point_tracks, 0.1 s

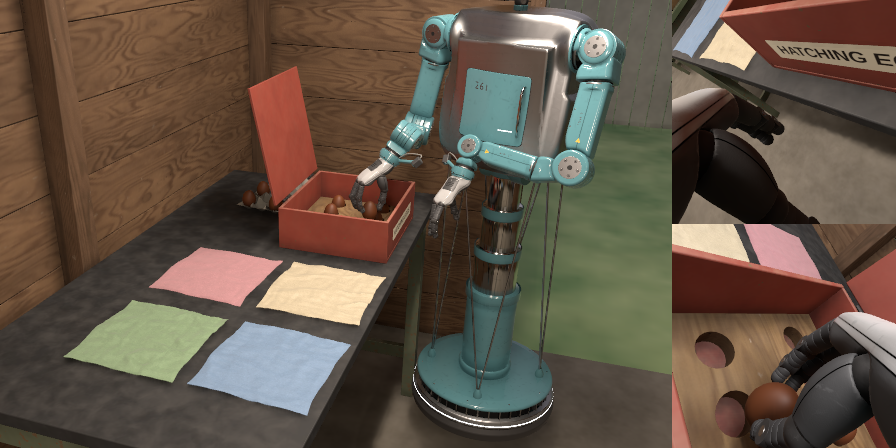R 95 -48 1933, -1 92 40, -95 11 -28, 37, tips 15 20 124, 21 70 125, 4 72 126. L 305 1 1930, 6 89 46, 67 -38 64, 96, tips 15 12 123, 21 -106 124, 4 -106 125. Base. Camera 1618, 1 -92 -39
0: (370.3, 165.4, 1.885)
1: (378.3, 205.0, 1.941)
2: (359.4, 207.1, 1.925)
3: (0.015, 0.020, 0.124)
4: (0.021, 0.070, 0.125)
5: (0.004, 0.072, 0.126)
10: (444.3, 184.3, 1.875)
11: (455.3, 215.7, 1.967)
12: (431.6, 231.2, 1.893)
13: (0.015, 0.012, 0.123)
14: (0.021, -0.106, 0.124)
15: (0.004, -0.106, 0.125)
base: (0.000, 0.000, 0.000)

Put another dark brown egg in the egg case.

0: (370.9, 170.2, 1.885)
1: (376.6, 210.0, 1.938)
2: (362.6, 211.6, 1.926)
3: (0.015, 0.030, 0.122)
4: (0.020, 0.064, 0.124)
5: (0.004, 0.067, 0.124)
10: (444.4, 184.3, 1.875)
11: (455.4, 215.6, 1.967)
12: (431.8, 231.2, 1.893)
